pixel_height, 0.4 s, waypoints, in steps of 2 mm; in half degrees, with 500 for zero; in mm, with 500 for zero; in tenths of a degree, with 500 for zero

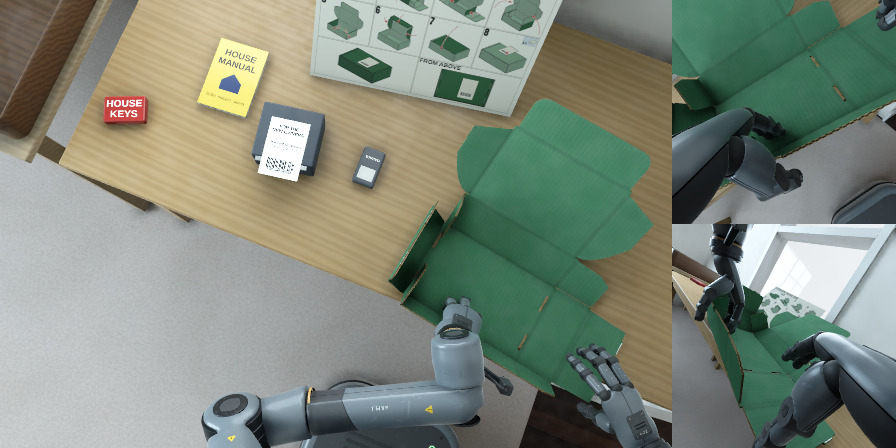R 443 1072 -119, -30 86 42, -23 -49 84, 96, tips 17 -11 123, 29 104 124, 6 106 125, -18 106 121. L 219 1085 -48, -9 93 -36, -39 -36 -84, 63, tips 24 -32 124, 29 -106 123, 6 -117 122, -18 -107 121. Base. Camera 1888, 0 99 16, 100 0 0

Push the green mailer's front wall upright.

R576366409473498490466t500520501i498481501m500480500r502480500 L450343396495499503497t500500500i500500500m500506502r500500500 B500500500
